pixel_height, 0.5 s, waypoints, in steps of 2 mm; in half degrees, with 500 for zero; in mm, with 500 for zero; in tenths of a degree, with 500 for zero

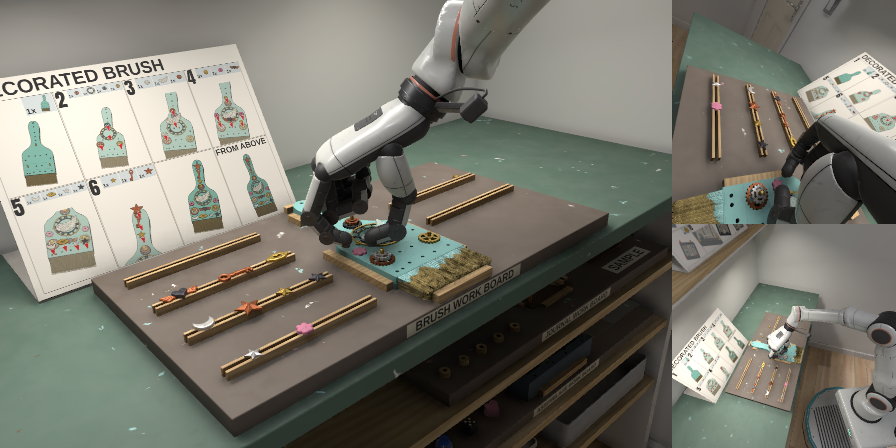R 13 358 723, -3 100 0, -100 -3 0, 5, tips 25 48 154, 26 84 156, 9 64 89, -14 59 80, -31 59 73. Base. Camera 1205, -2 41 91, 100 4 0

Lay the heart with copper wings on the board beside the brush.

R281250431500540505500t500499501i499502501m500498516r500497511l501498508
